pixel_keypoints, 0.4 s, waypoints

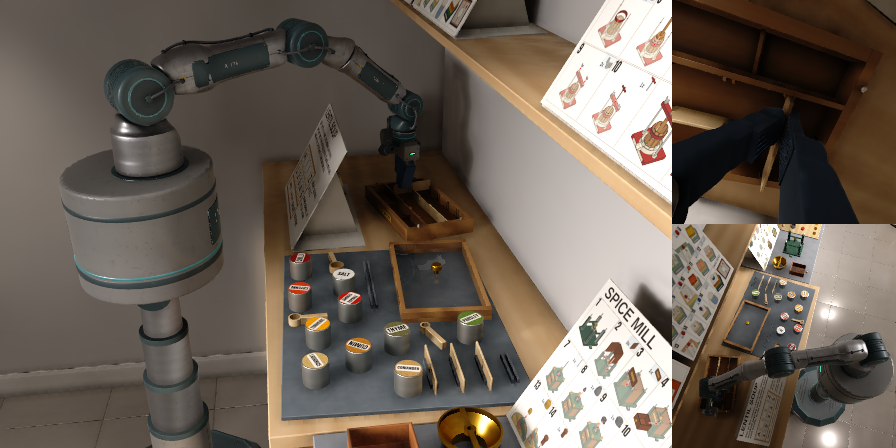R 193 -110 2044, 1 88 48, -31 -45 84, 2. Base. Camera 847, -4 -90 -43

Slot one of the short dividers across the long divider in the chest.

R565394504565452506564450502 B500500500
